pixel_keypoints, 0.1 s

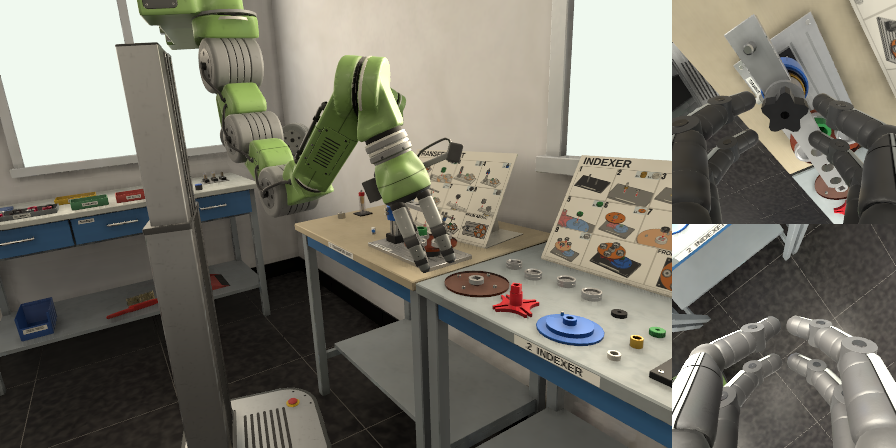R 138 44 624, 41 91 10, -15 17 -97, 4, tips 18 -10 147, 18 10 147, -18 10 147, -18 -10 147. L 182 -114 1382, 8 97 23, 99 -6 -11, 47, tips 18 31 147, 18 -31 147, -18 -31 146, -18 31 146. Base. Camera 455, -8 -96 -26

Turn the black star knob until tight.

R563429500596543497597548504t500500500i500500499m500500499r500500500 L556385500569441514548446487t500500500i500499500m500500500r500500500 B500500500
